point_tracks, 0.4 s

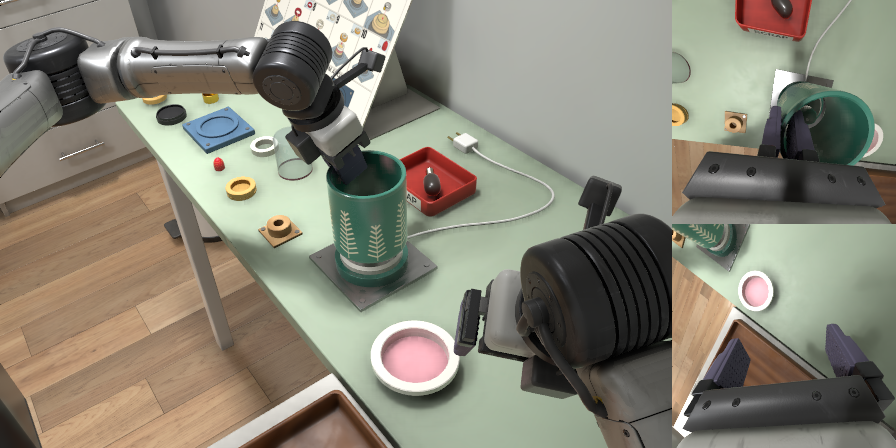R 158 98 526, 3 35 94, 98 19 -10, 94. L 15 -77 839, 36 57 74, 55 51 -66, 11. Base. Camera 635, -9 -75 -65
0: (574.4, 309.7, 0.414)
1: (458.4, 328.5, 0.532)
2: (598.5, 357.0, 0.520)
10: (310.8, 99.4, 0.750)
11: (353.4, 169.9, 0.829)
12: (339.8, 159.1, 0.850)
base: (0.000, 0.000, 0.000)

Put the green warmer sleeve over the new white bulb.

0: (574.7, 309.3, 0.414)
1: (458.7, 328.2, 0.532)
2: (598.7, 356.6, 0.521)
10: (310.9, 100.7, 0.752)
11: (351.3, 169.0, 0.833)
12: (342.7, 162.2, 0.847)
